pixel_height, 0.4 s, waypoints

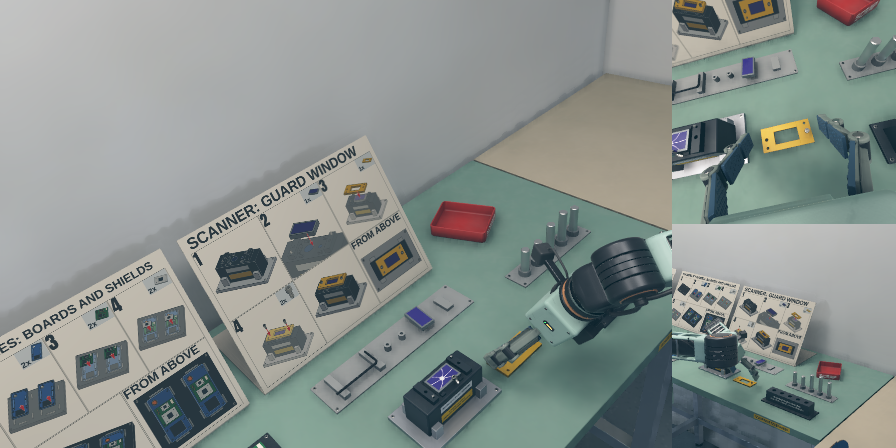R 175 749 674, -36 83 44, 76 -2 66, 109. Camera 793, -9 57 81, 99 16 0

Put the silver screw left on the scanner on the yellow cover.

R509329074514440464441
